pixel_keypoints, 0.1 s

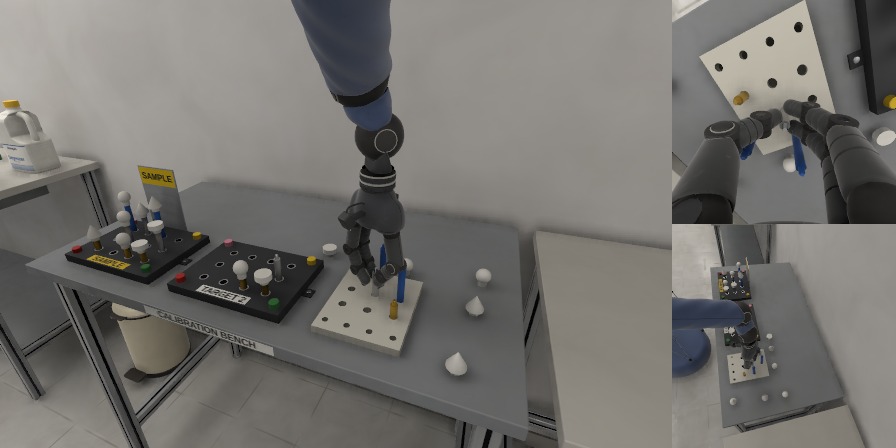R 72 96 682, 2 89 46, -65 -34 68, 3, tips 0 -14 176, 15 8 177, -15 15 178. Base. Camera 462, -2 -89 -45

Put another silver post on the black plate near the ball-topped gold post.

R539485496540573499533568493t500507498i500498499m500492497 B500500500
